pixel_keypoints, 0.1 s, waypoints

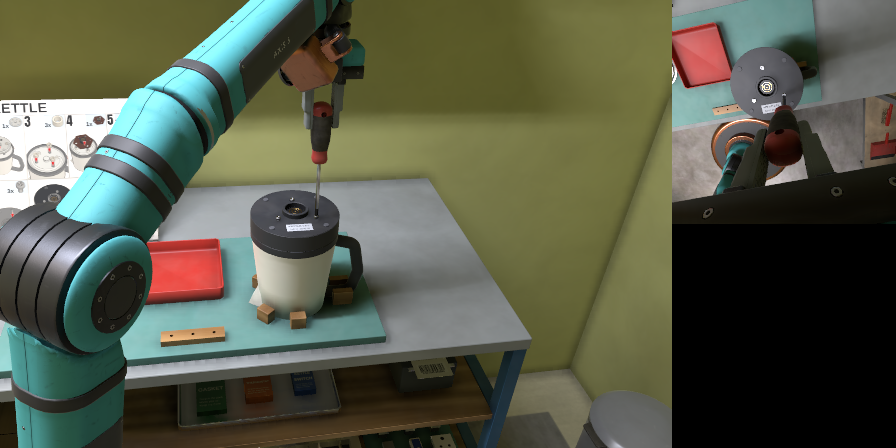R -23 -164 1013, -6 84 54, 97 -8 24, 31. Base. Camera 811, 7 -84 -54

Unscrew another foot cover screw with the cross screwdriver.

R489232501476351493493340508 B500500500
